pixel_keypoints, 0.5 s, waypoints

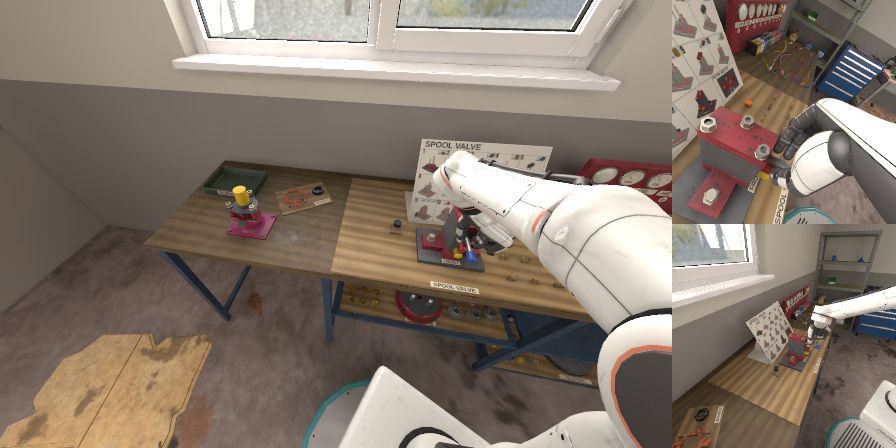R 398 47 664, 3 55 84, 98 15 -14, 22, tips 21 45 177, 34 88 178, 9 88 178, -14 58 87, -31 57 78. Base. Camera 687, 0 -69 -73

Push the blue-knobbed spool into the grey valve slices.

R660501399625534416645540413t500497500i500502500m500502500r500498506l501499506
